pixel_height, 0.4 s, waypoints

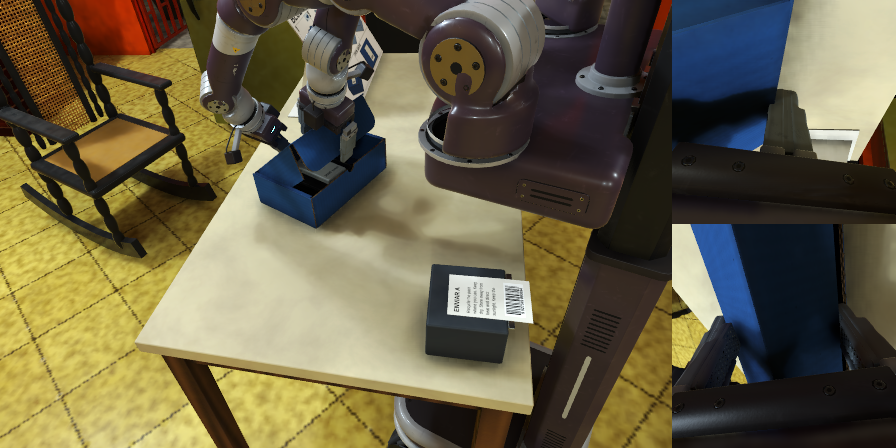R -73 507 834, -12 94 33, 73 31 -61, 94. L -171 560 901, 36 84 40, -77 2 64, 0. Base. Camera 634, -7 66 75, 99 11 0

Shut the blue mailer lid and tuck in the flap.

R328144115492501490475 L285149070499500499501 B500500500
